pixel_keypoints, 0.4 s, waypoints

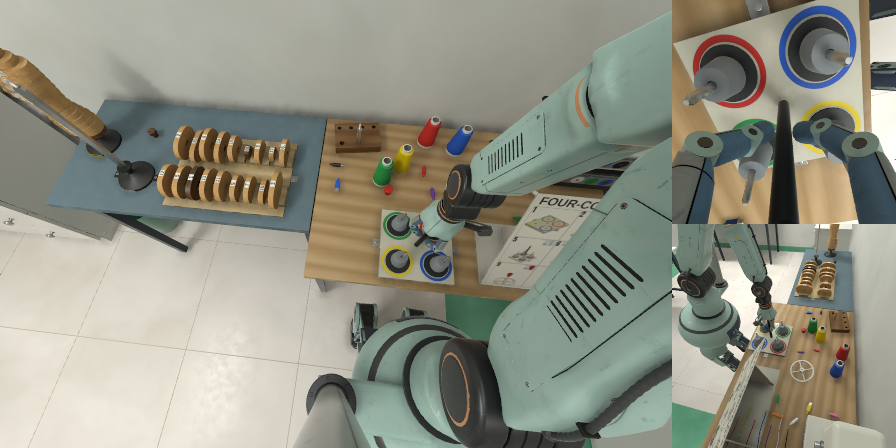R 237 29 665, 0 37 93, -77 59 -23, 19, tips 0 -18 147, 15 9 146, -15 9 146. Base. Camera 740, 0 -36 -93

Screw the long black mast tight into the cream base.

R607488499590507500588523499t500505500i497498500m504498500 B500501500
